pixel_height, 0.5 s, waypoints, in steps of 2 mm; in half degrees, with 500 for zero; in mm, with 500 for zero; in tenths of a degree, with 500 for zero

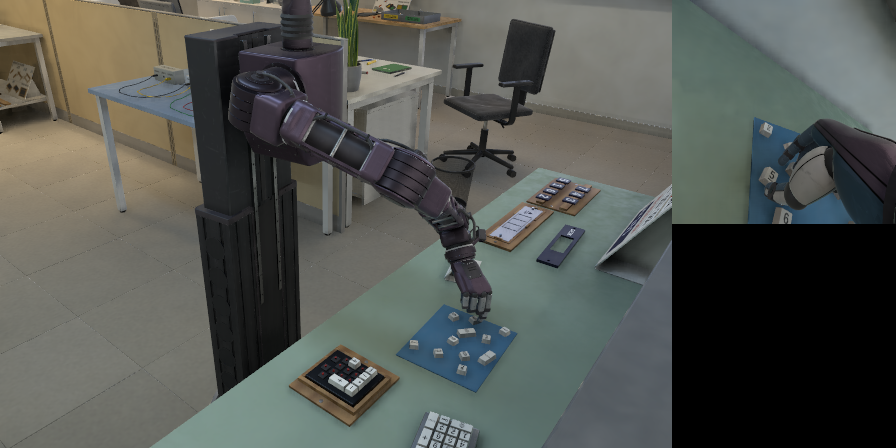R 299 714 953, 1 100 -4, 39 -4 -92, 13, tips 13 21 105, 13 57 106, 6 37 63, -8 33 55, -18 33 50. Base. Camera 1502, 0 47 88, 100 -1 0

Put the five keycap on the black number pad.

R473316388500500500501t500499500i500500500r500500500l500500500
